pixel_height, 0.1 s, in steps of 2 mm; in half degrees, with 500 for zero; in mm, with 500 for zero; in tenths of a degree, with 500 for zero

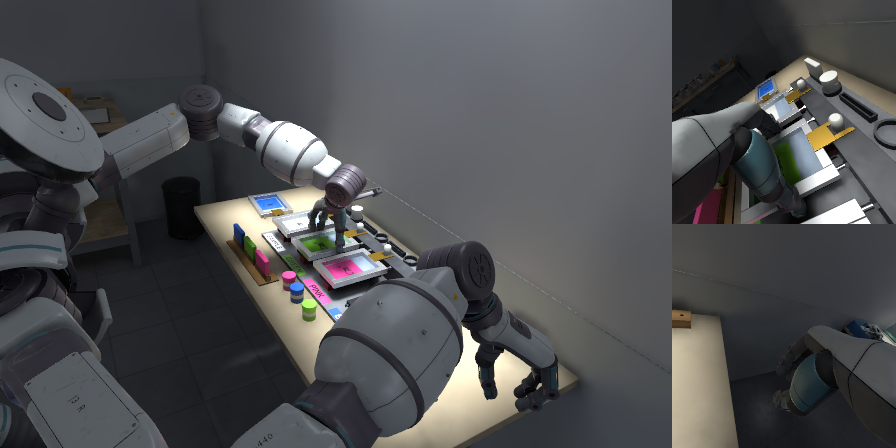R 298 581 546, 0 100 0, 97 0 -23, 26, tips 21 35 153, 34 81 154, 9 81 154. L 5 685 1210, 0 100 1, 50 1 -87, 115, tips 21 9 153, 29 -126 154, 5 -127 155. Base. Camera 1616, 2 46 89, 100 -4 0

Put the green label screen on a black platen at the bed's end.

R506391518500500500501t500500500i500500500m500500500 L328238466500500500487t501495501i500504501m500501501 B500500500
